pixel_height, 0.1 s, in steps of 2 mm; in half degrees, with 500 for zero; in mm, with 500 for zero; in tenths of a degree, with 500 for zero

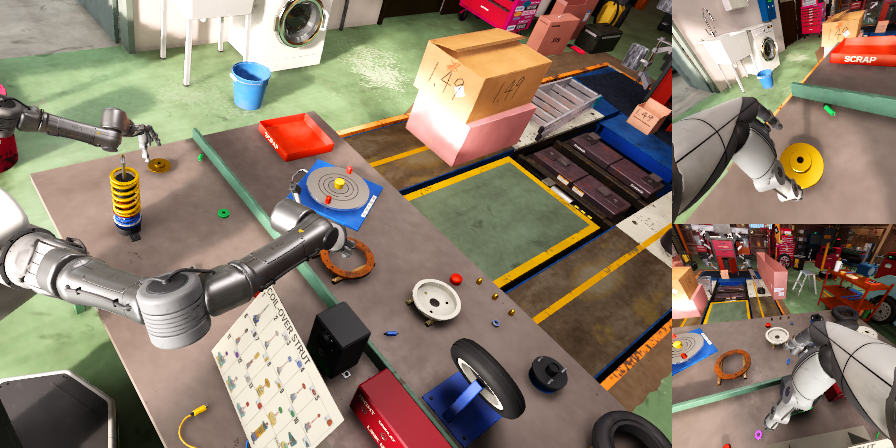R 163 933 915, -7 87 49, 100 4 6, 104, tips 9 -10 133, 25 112 135, 7 113 135, -11 113 131. L -428 1296 1614, 39 92 -3, -7 -1 -100, 65, tips 10 4 133, 16 -107 135, 6 -47 80, -11 -43 71. Base. Camera 2171, 15 68 72, 98 -21 0

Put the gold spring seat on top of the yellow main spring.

R321241619 L153151435500500500501t501500500i500499500m500500500r500500501 B500500500
